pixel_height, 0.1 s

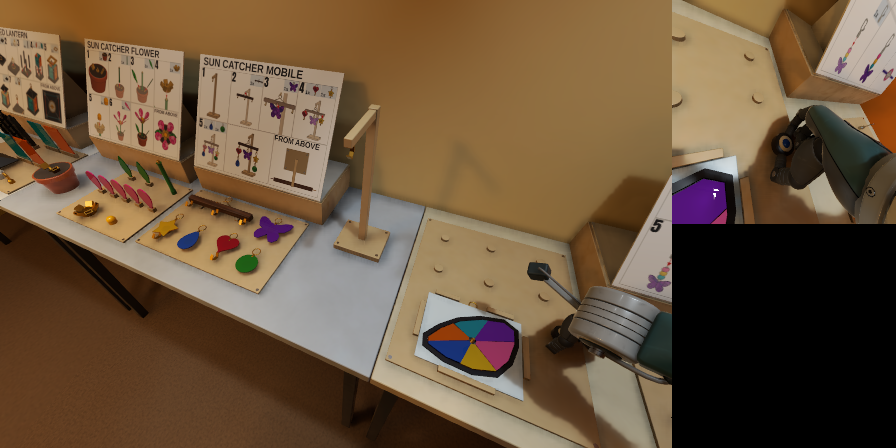R 431 534 226, -1 100 0, 89 1 45, 17, tips 17 24 106, 18 69 108, 7 44 64, -9 40 58, -21 41 52. Base. Camera 537, 0 70 71, 100 0 0

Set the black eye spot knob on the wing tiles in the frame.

R559336021500485500485t501508497i501491496m500501499r499501499l500500500 B500500500
